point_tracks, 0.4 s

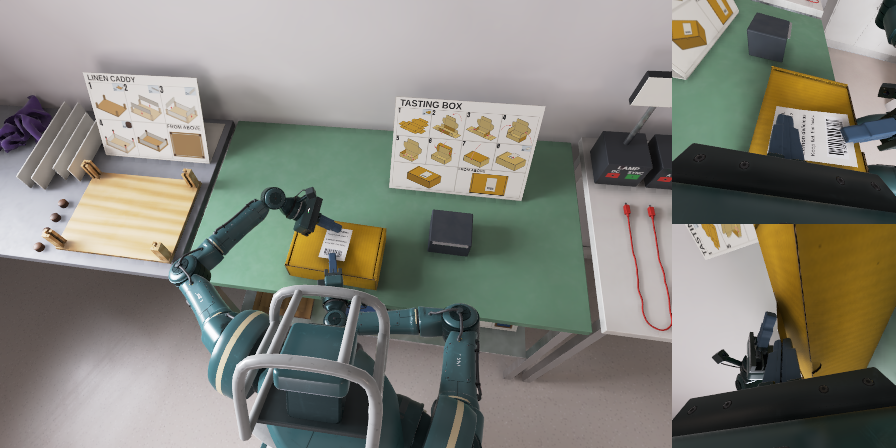R -10 98 1242, -6 -75 65, 4 65 76, 0. L 3 12 1284, 85 40 33, -22 86 -47, 0. Base. Camera 1220, -9 -50 -86
0: (334.0, 293.9, 1.164)
1: (331.3, 255.5, 1.235)
2: (331.7, 259.7, 1.250)
10: (299.9, 210.2, 1.245)
11: (335.1, 229.9, 1.280)
12: (336.6, 224.0, 1.289)
base: (0.000, 0.000, 0.000)

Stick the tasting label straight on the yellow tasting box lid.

0: (334.1, 294.0, 1.164)
1: (331.4, 255.6, 1.235)
2: (331.7, 259.8, 1.250)
10: (300.7, 212.2, 1.254)
11: (335.6, 231.8, 1.289)
12: (337.2, 225.5, 1.299)
